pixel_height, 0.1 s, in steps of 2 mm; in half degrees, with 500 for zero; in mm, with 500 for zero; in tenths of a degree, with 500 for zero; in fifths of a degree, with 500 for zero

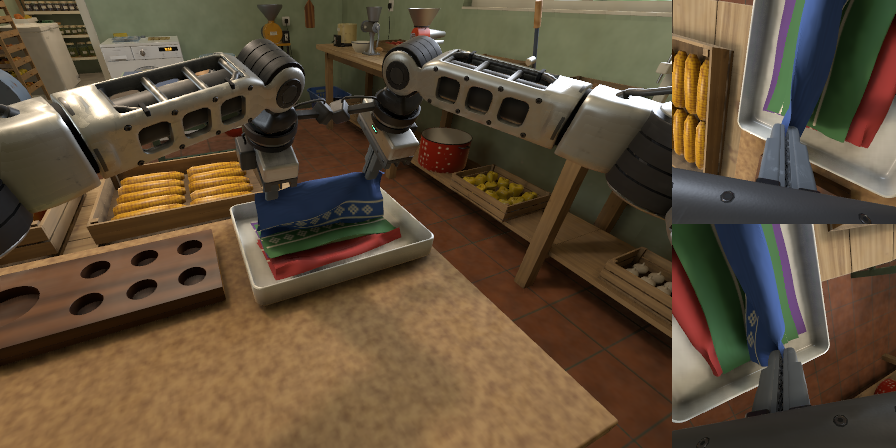R 64 262 545, -17 90 40, -36 -43 83, 2. L -108 262 472, -17 90 39, 36 43 -83, 2. Base. Head -12 35. Camera 1163, 0 57 82, 100 0 0

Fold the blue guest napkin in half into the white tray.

R373178445496500499501 L271199445497499499501 B500500500 E501500
